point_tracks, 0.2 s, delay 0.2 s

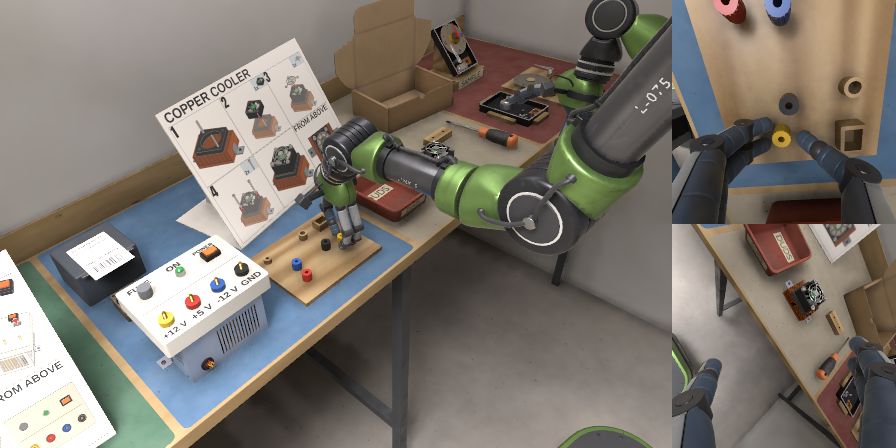R 377 -180 1029, -39 41 83, -25 -91 33, 126, tips 0 -75 146, 12 74 147, -12 74 147. L 10 20 1049, 9 80 59, -52 -47 71, 24, tips 0 21 146, 12 -20 147, -12 -20 147. Base. Camera 703, -7 -78 -63
0: (579.8, 90.4, 0.930)
1: (546.2, 162.0, 1.004)
2: (518.1, 97.0, 1.053)
3: (0.000, -0.075, 0.146)
4: (0.012, 0.074, 0.147)
5: (-0.012, 0.074, 0.147)
10: (334.4, 181.5, 0.977)
11: (334.2, 228.1, 1.064)
12: (346.3, 239.0, 1.033)
13: (0.000, 0.021, 0.146)
14: (0.012, -0.020, 0.147)
15: (-0.012, -0.020, 0.147)
base: (0.000, 0.000, 0.000)

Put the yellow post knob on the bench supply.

0: (579.7, 90.3, 0.930)
1: (546.2, 162.0, 1.005)
2: (518.1, 97.0, 1.053)
10: (333.9, 181.7, 0.978)
11: (335.2, 229.6, 1.061)
12: (344.3, 237.8, 1.037)
13: (0.000, 0.016, 0.146)
14: (0.012, -0.014, 0.147)
15: (-0.012, -0.014, 0.147)
